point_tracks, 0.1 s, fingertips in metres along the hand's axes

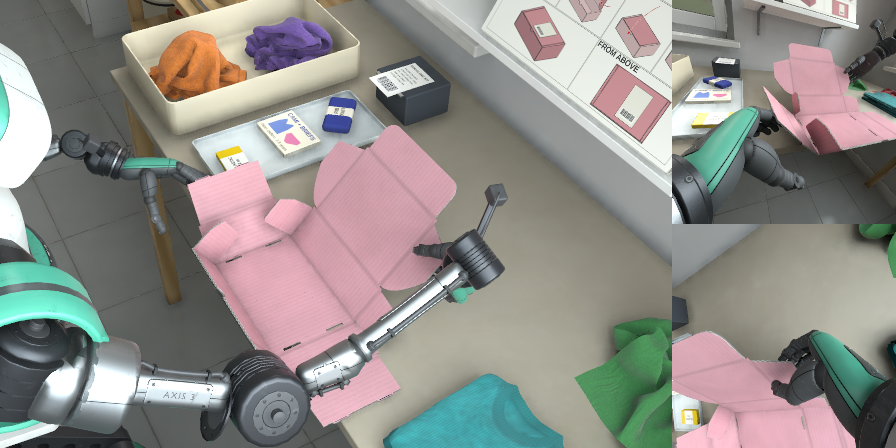R 148 52 1331, -59 -12 80, 70 40 59, 28, tips 15 25 124, 21 68 126, 4 68 125, -13 69 122, -28 71 109. L -265 -20 1487, 49 87 6, -84 49 -24, 85, tips 15 3 125, 21 -97 125, 4 -97 125, -12 -98 121, -28 -98 106. Base. Camera 1871, 1 -71 -70
0: (484.4, 268.0, 1.236)
1: (418.9, 249.9, 1.317)
2: (438.1, 261.2, 1.345)
3 thumb: (0.015, 0.025, 0.124)
4 index: (0.021, 0.068, 0.126)
5 middle: (0.004, 0.068, 0.125)
6 ring: (-0.013, 0.069, 0.122)
7 little: (-0.028, 0.071, 0.109)
10: (150.9, 152.2, 1.481)
11: (158.7, 226.1, 1.475)
12: (211.2, 197.2, 1.500)
13 thumb: (0.015, 0.003, 0.125)
14 index: (0.021, -0.097, 0.125)
15 middle: (0.004, -0.097, 0.125)
16 ring: (-0.012, -0.098, 0.121)
17 little: (-0.028, -0.098, 0.106)
base: (0.000, 0.000, 0.000)

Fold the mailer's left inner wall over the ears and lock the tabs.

0: (479.3, 266.4, 1.243)
1: (414.3, 248.4, 1.324)
2: (433.6, 259.7, 1.352)
7 little: (-0.027, 0.071, 0.109)
10: (150.9, 152.2, 1.481)
11: (158.4, 226.3, 1.475)
12: (211.4, 197.1, 1.500)
13 thumb: (0.015, 0.004, 0.124)
14 index: (0.021, -0.098, 0.125)
16 ring: (-0.012, -0.098, 0.122)
